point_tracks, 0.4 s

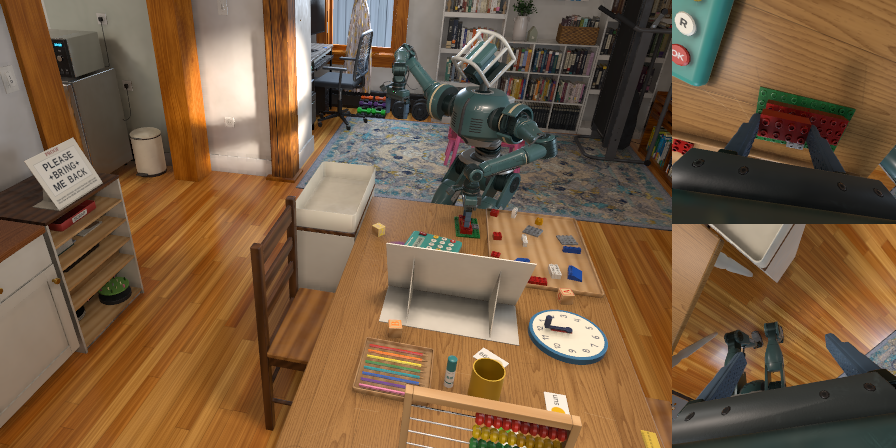R 294 -537 2400, -1 87 49, -61 -40 68, 110. L 530 -16 2011, -1 87 50, 15 -49 86, 62. Base. Camera 1768, 1 -87 -49
0: (397.3, 87.6, 2.341)
1: (405.0, 115.8, 2.356)
2: (386.3, 109.2, 2.445)
10: (469.3, 192.5, 1.951)
11: (464.4, 214.2, 2.046)
12: (465.9, 224.0, 1.976)
base: (0.000, 0.000, 0.000)

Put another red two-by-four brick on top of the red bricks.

10: (467.7, 194.3, 1.957)
11: (463.0, 216.4, 2.048)
12: (464.2, 225.0, 1.986)
